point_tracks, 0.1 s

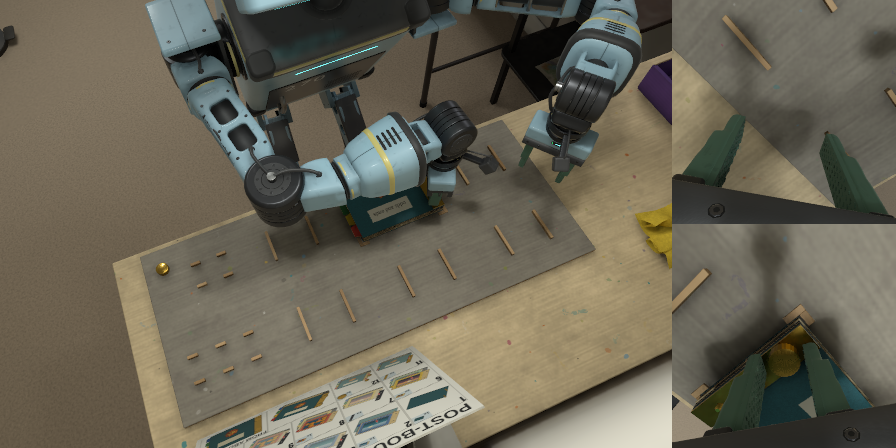R 202 -67 1035, 4 45 89, -8 89 -45, 33. L 403 -110 984, 5 45 89, -85 -44 27, 64. Base. Camera 954, -4 -45 -89
0: (441.5, 157.2, 0.929)
1: (433.0, 179.5, 1.047)
2: (433.2, 201.6, 1.024)
10: (563.2, 128.8, 0.877)
11: (520.8, 158.0, 0.995)
12: (562.2, 175.8, 0.973)
base: (0.000, 0.000, 0.000)

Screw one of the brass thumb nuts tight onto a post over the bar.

0: (441.4, 157.2, 0.929)
1: (427.0, 180.6, 1.047)
2: (439.3, 200.6, 1.024)
